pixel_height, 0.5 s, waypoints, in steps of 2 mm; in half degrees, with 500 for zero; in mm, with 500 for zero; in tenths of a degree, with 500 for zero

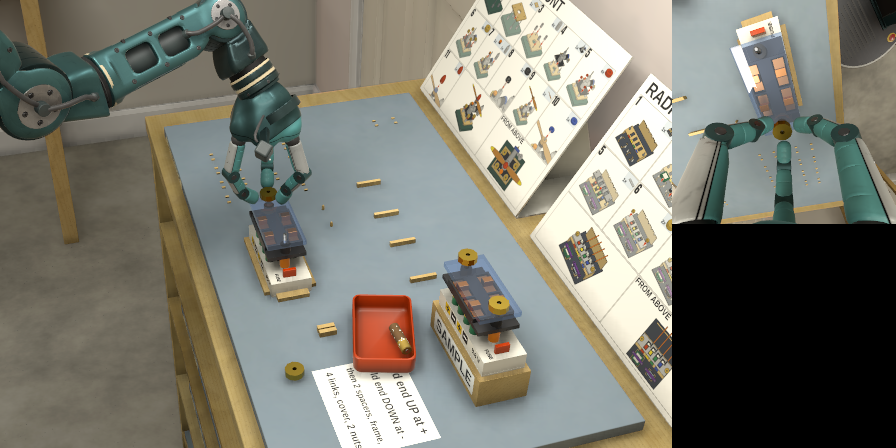R -78 796 1123, -1 100 0, -88 -1 47, 28, tips 0 -23 152, 19 11 151, -19 11 151. Base. Camera 1737, 1 61 80, 100 -2 0

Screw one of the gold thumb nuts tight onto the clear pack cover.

R266189470500395499504t500498501i501500500m499501501 B500500500
